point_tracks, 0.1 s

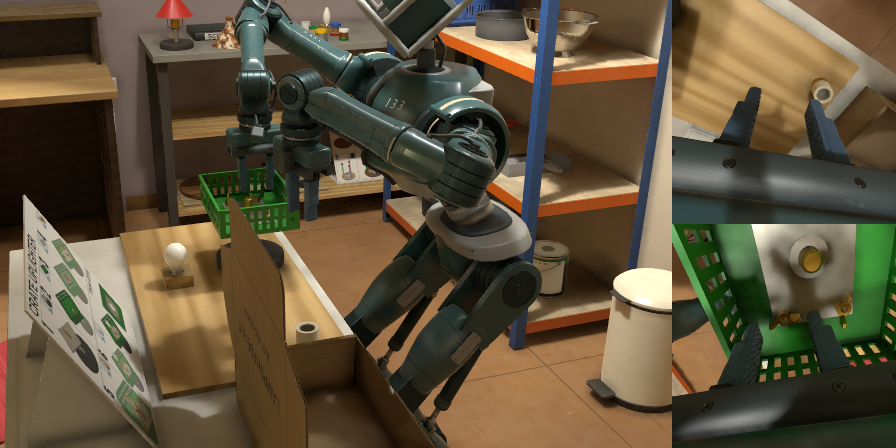R -164 -81 1767, -1 92 38, -93 13 -34, 44. L -58 -26 1465, -1 92 40, 58 33 -75, 44. Base. Camera 1522, 0 -92 -39
0: (254.1, 127.8, 1.720)
1: (270.5, 182.1, 1.777)
2: (240.5, 185.6, 1.756)
10: (300.4, 140.9, 1.417)
11: (311.3, 213.7, 1.441)
12: (291.0, 201.9, 1.489)
base: (0.000, 0.000, 0.000)

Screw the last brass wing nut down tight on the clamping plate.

0: (254.0, 129.6, 1.721)
1: (270.4, 183.5, 1.779)
2: (240.7, 187.4, 1.756)
